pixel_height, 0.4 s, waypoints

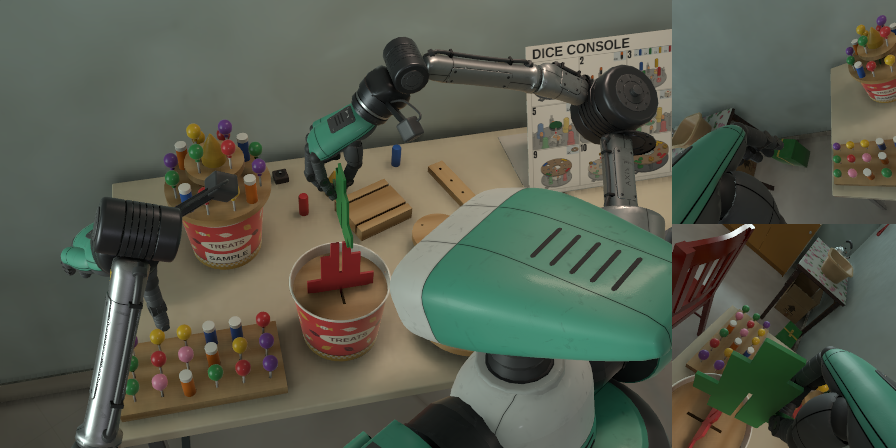R -5 815 833, 2 100 0, -98 1 -20, 0, tips 15 38 124, 24 51 125, 7 52 125, -10 42 56, -22 42 52. L -232 691 543, 0 100 0, 66 0 -75, 96, tips 15 12 123, 21 -106 124, 4 -106 125, -13 -107 122, -28 -104 102. Base. Camera 1126, 0 73 68, 100 0 0

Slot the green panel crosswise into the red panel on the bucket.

R335190305499500501500t501514495i498493497m499495497r501499501l500500500 L133288435500500500500 B500500500
